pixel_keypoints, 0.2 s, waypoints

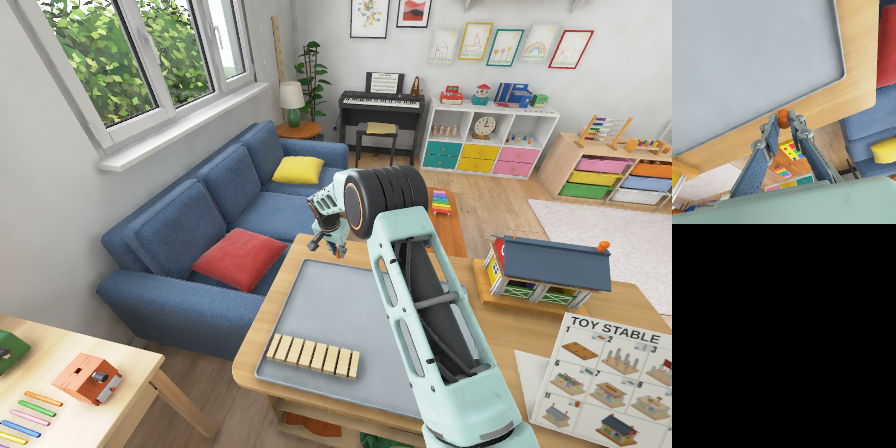R 8 95 932, 14 54 83, -90 -27 33, 19. Base. Camera 810, 0 -77 -63

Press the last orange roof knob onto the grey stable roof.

R513508484520537488512533484 B500500500
